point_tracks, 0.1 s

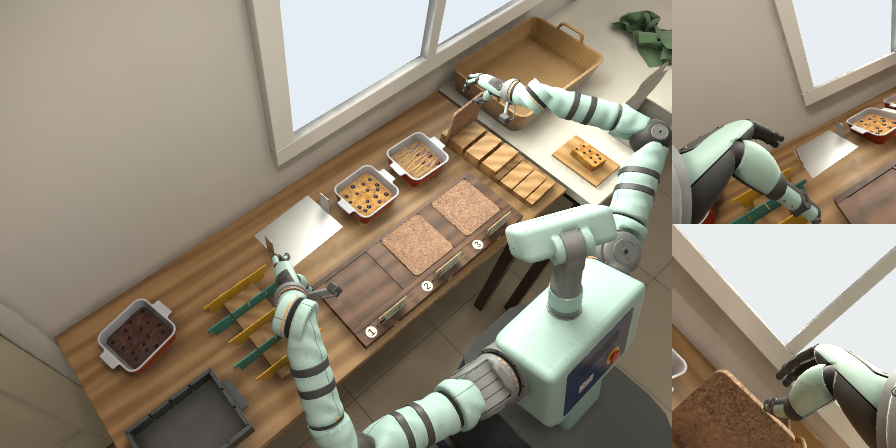R 381 -364 1457, -33 16 93, -59 -81 -8, 27, tips 12 20 105, 18 59 106, 3 60 105. L -79 107 1097, 25 12 96, 63 73 -26, 81, tips 13 10 103, 18 -89 104, 3 -89 105. Base. Camera 1217, 0 -53 -85
0: (496.8, 75.9, 1.346)
1: (475.0, 100.6, 1.459)
2: (465.5, 86.9, 1.456)
3: (0.012, 0.020, 0.105)
4: (0.018, 0.059, 0.106)
5: (0.003, 0.060, 0.105)
10: (277.7, 271.6, 0.982)
11: (312.6, 291.6, 1.084)
12: (283.4, 255.8, 1.110)
13: (0.013, 0.010, 0.103)
14: (0.018, -0.089, 0.104)
15: (0.003, -0.089, 0.105)
base: (0.000, 0.000, 0.000)

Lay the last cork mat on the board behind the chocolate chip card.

0: (497.0, 75.9, 1.347)
1: (475.0, 100.5, 1.460)
2: (465.5, 86.7, 1.456)
4: (0.018, 0.060, 0.106)
5: (0.003, 0.059, 0.105)
10: (277.6, 271.8, 0.982)
11: (312.5, 291.8, 1.084)
12: (283.3, 255.9, 1.110)
